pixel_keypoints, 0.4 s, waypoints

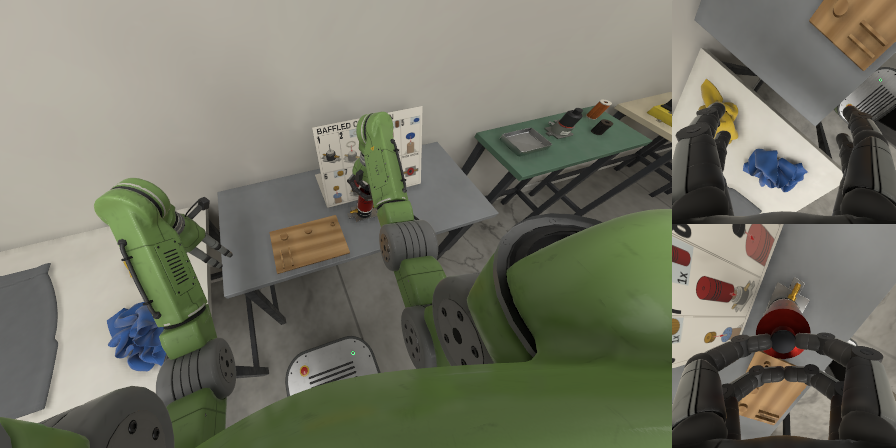R 98 -105 799, 0 54 84, 72 59 -37, 20, tips 18 -18 131, 18 18 131, -18 6 126, -18 -7 126. L -360 52 620, -10 32 94, 81 57 -11, 126, tips 18 74 147, 18 -74 147, -18 -74 147, -18 74 147. Base. Head -17 57. Camera 748, 0 -54 -84

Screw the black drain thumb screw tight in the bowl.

R529409512526444510525452511t500503498i500495498m500506503r500494503 L343508500 B500500500
